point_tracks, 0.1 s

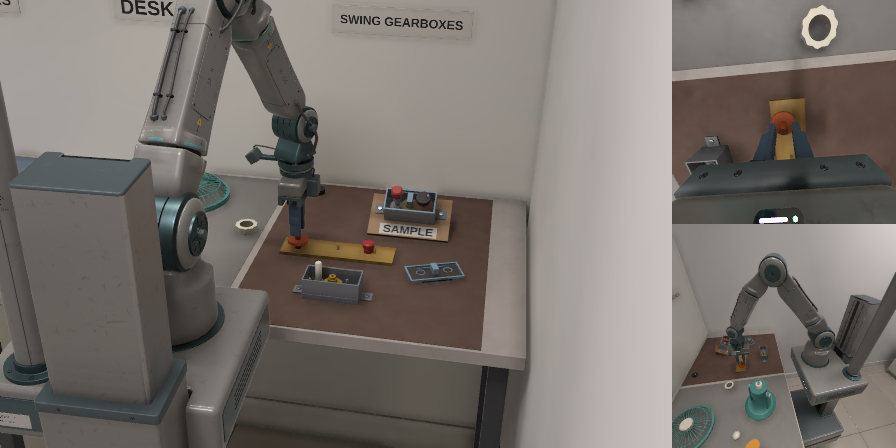R -77 5 1658, 0 87 49, 20 -48 86, 22. Base. Camera 856, 0 -88 -48
0: (295.1, 171.3, 1.599)
1: (293.9, 230.4, 1.640)
2: (298.9, 220.4, 1.675)
base: (0.000, 0.000, 0.000)

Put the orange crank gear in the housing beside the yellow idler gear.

0: (295.0, 173.4, 1.601)
1: (293.8, 232.4, 1.641)
2: (298.8, 222.4, 1.677)
